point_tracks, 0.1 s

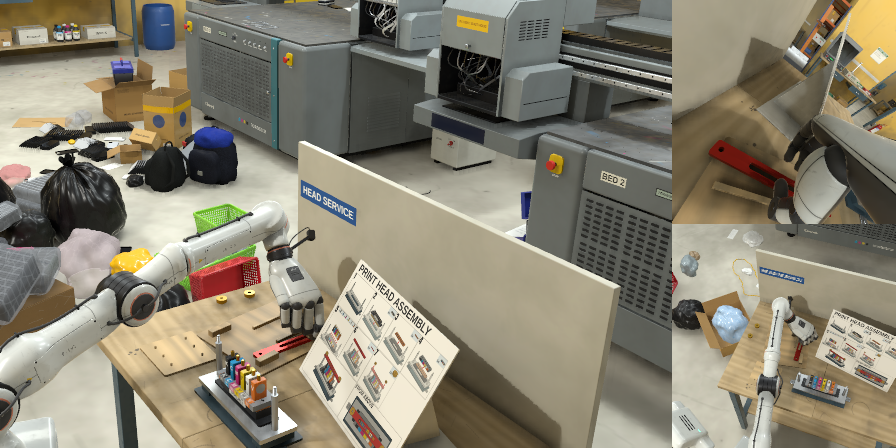R -80 272 1992, -3 92 39, 55 34 -76, 18, tips 24 39 154, 24 94 156, 9 62 105, -14 57 94, -30 56 85. Base. Camera 1055, 3 -92 -39
0: (303.3, 290.1, 1.946)
1: (298.5, 329.9, 2.007)
2: (306.5, 336.8, 1.978)
3: (0.024, 0.039, 0.154)
4: (0.024, 0.094, 0.156)
5: (0.009, 0.062, 0.105)
6: (-0.014, 0.057, 0.094)
7: (-0.030, 0.056, 0.085)
base: (0.000, 0.000, 0.000)

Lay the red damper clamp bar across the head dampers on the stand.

0: (303.1, 291.3, 1.947)
1: (298.3, 331.1, 2.008)
2: (306.4, 337.9, 1.979)
